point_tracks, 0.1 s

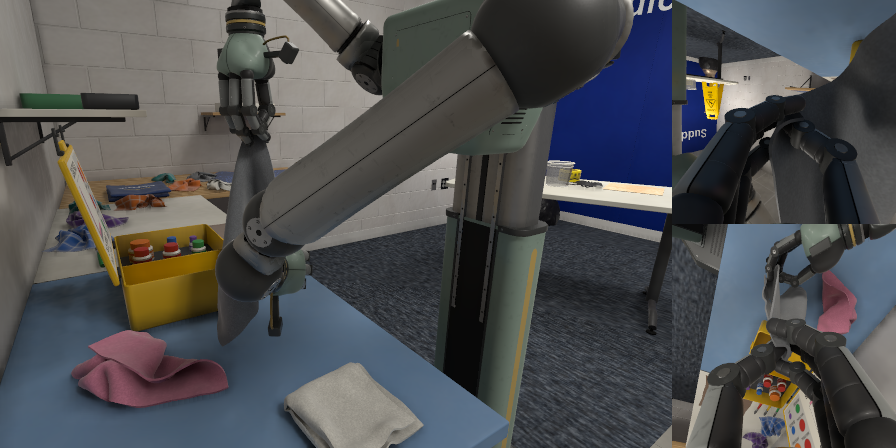R -137 -148 623, 0 96 28, -49 24 -84, 0, tips 0 -7 144, 23 -6 143, 0 9 150, -23 -7 143. L -84 81 677, 8 12 99, -100 -1 8, 0, tips 0 6 145, 23 10 142, 0 -10 148, -23 4 142. Base. Camera 412, 1 -96 -28
0: (246.7, 53.2, 0.589)
1: (255.4, 132.4, 0.631)
2: (247.2, 132.9, 0.614)
3: (0.000, -0.007, 0.144)
4: (0.023, -0.006, 0.143)
5: (0.000, 0.009, 0.150)
6: (-0.023, -0.007, 0.143)
10: (271.9, 268.1, 0.559)
11: (282.7, 268.2, 0.678)
12: (293.7, 268.5, 0.677)
13: (0.000, 0.006, 0.145)
14: (0.023, 0.010, 0.142)
15: (0.000, -0.010, 0.148)
16: (-0.023, 0.004, 0.142)
base: (0.000, 0.000, 0.000)

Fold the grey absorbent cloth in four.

0: (244.4, 53.8, 0.597)
1: (253.6, 132.0, 0.637)
2: (245.2, 132.5, 0.620)
3: (0.000, 0.003, 0.138)
4: (0.023, -0.007, 0.143)
5: (0.000, -0.007, 0.144)
10: (274.5, 262.7, 0.550)
11: (283.6, 268.0, 0.669)
12: (294.9, 268.0, 0.667)
13: (0.000, -0.014, 0.133)
14: (0.023, 0.010, 0.141)
15: (0.000, 0.008, 0.141)
16: (-0.023, 0.006, 0.141)
